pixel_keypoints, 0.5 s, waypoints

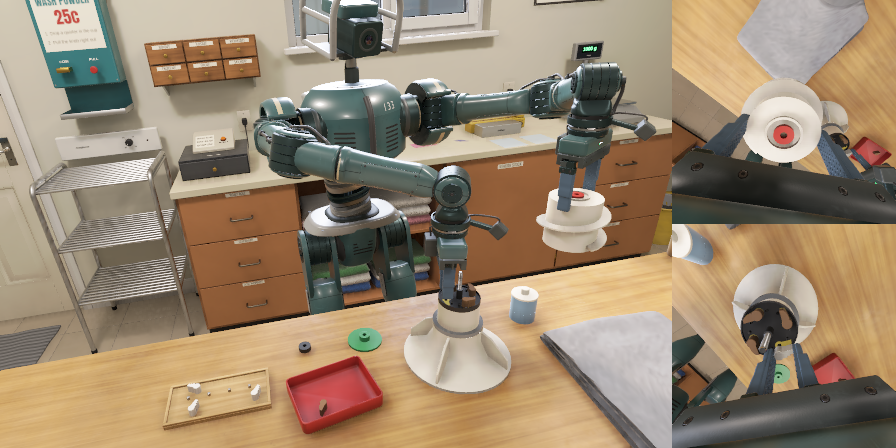R 214 123 848, 6 90 43, -9 43 -90, 25. L 456 -53 828, 8 90 43, -76 33 -56, 93. Base. Camera 1508, -7 -90 -43

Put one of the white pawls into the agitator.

R612522508607595505609612511 L748364500725470502750444497 B500500500
